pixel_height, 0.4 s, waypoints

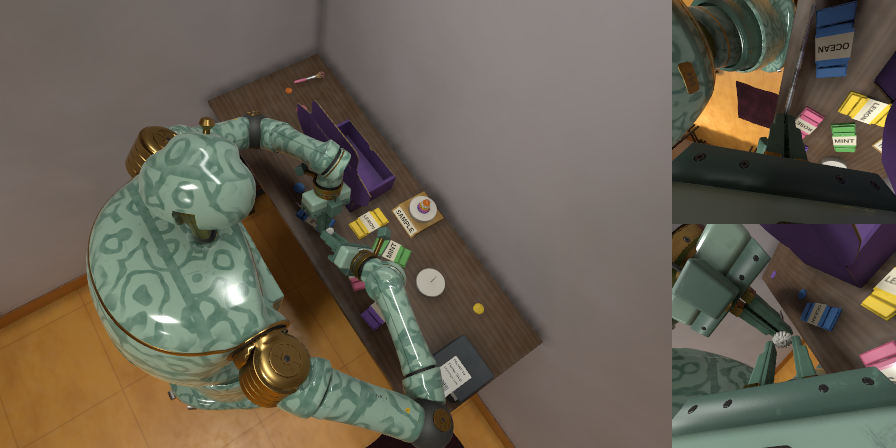R 70 1046 426, -55 48 69, 76 63 17, 23. L 53 1057 458, -2 94 -34, 83 21 51, 3. Base. Camera 1200, 7 91 40, 100 -8 0

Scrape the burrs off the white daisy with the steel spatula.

R329236152499500500494 L304192168509467512497
